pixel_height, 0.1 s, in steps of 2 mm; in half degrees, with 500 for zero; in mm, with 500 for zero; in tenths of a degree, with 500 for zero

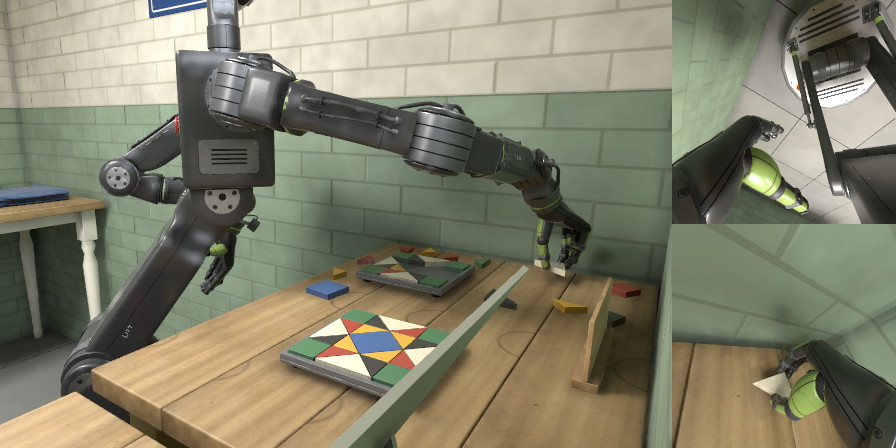R 454 278 943, 0 100 0, 94 0 35, 30, tips 16 23 124, 24 68 125, 6 69 125, -10 40 60, -21 40 54. L -353 380 1166, -78 46 -43, -29 -87 -41, 96, tips 15 12 123, 21 -106 124, 4 -106 125, -13 -107 122, -28 -104 102. Base. Camera 1135, 0 21 98, 100 0 0

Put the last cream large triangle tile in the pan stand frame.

R553253437500493500486t501509498i499497500m500495498r500501498l500501498 L196273378500500500500 B500500500
